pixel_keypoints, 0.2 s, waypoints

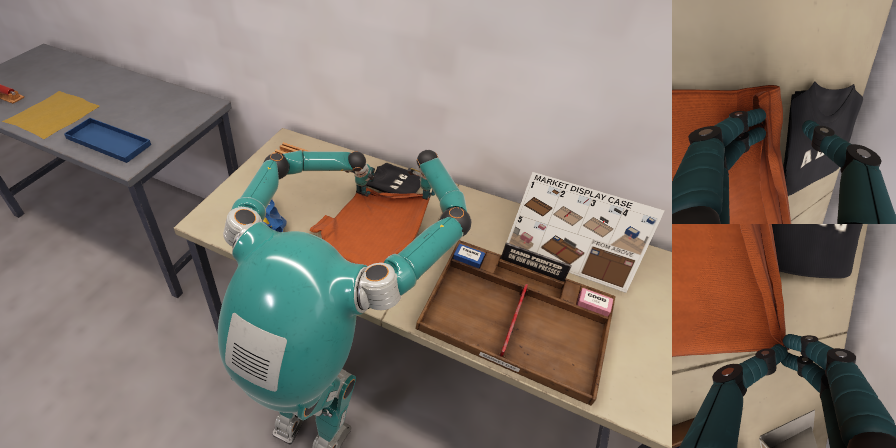R 361 -119 1900, 20 42 88, 43 -85 30, 0, tips 0 -5 143, 12 7 145, -12 3 145. L 134 -160 2045, 25 31 92, 42 -89 18, 40, tips 0 29 145, 12 -28 147, -12 -28 147. Base. Camera 2176, -1 -71 -71

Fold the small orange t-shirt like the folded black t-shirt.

R591432506591456506593450506t500504498i500496499m500498499 L525424501t500500500i500500500m500501500 B500500500
